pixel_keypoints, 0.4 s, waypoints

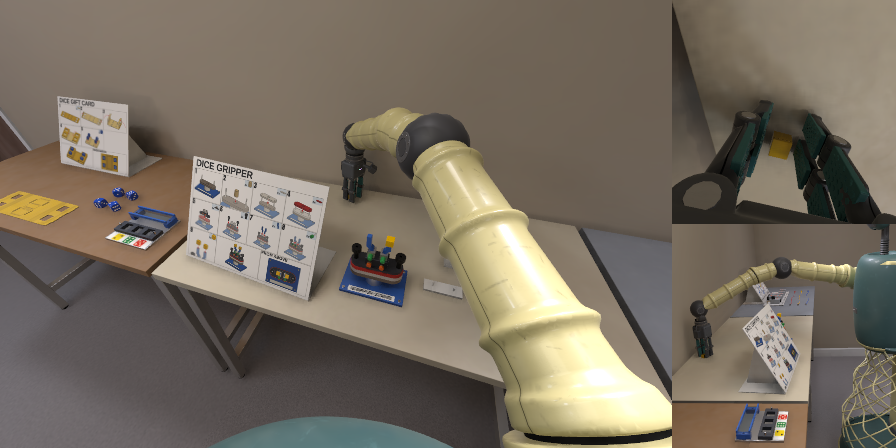R 65 -117 1034, 0 77 64, -64 49 -59, 35. Base. Camera 604, 0 -76 -65

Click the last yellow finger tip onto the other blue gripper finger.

R517413499518452492513457507 B500500500
